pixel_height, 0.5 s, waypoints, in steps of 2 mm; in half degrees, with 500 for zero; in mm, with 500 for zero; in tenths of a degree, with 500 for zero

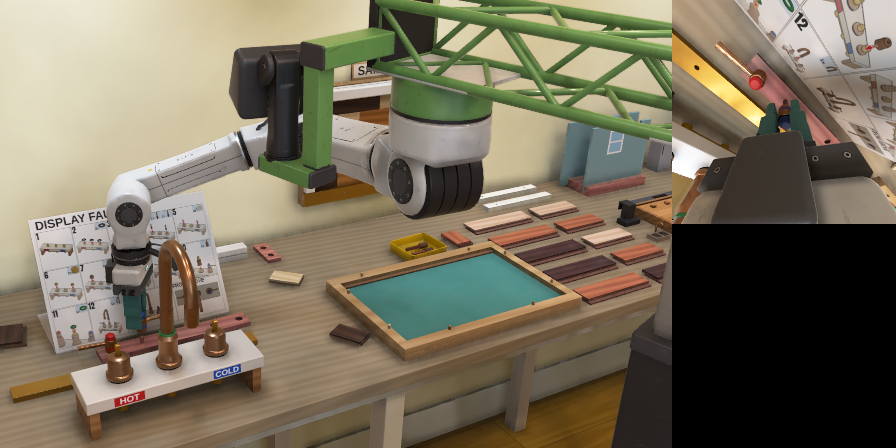R -341 815 1355, -1 100 -1, 4 1 100, 20. Base. Camera 1670, 1 41 91, 100 -3 0

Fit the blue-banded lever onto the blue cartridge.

R150270481500500500480
